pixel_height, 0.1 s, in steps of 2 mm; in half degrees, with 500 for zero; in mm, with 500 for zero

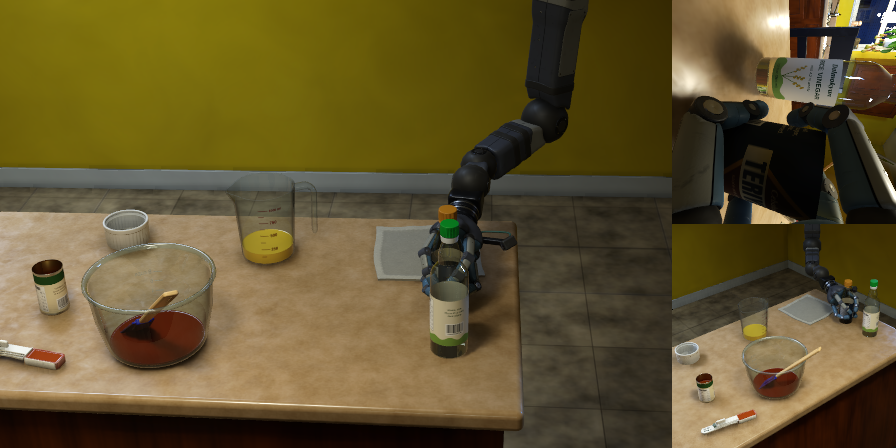R 138 1019 1628, -28 32 -90, -74 -67 -1, 33, tips 0 -33 145, 17 -2 143, -2 17 142, -23 2 143. Camera 1998, -2 48 88, 100 4 0

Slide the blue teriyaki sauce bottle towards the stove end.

R445288487501499500485t499517494i493504498m505494498r520487490
